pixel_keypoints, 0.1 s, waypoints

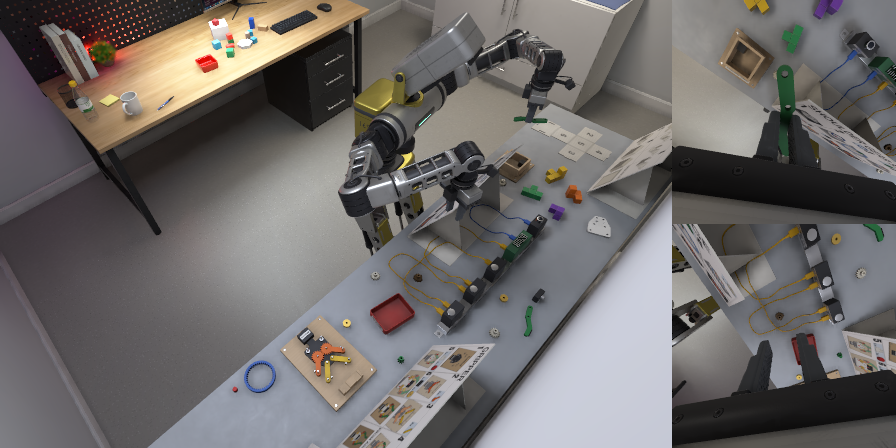R 335 -35 1234, 5 63 78, 51 66 -56, 30. L 656 -361 1478, 5 63 78, -37 73 -57, 12. Base. Camera 1303, -5 -63 -78

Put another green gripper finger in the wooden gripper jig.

R624436500611472500622489500 L702294500690343502692337498 B500500514
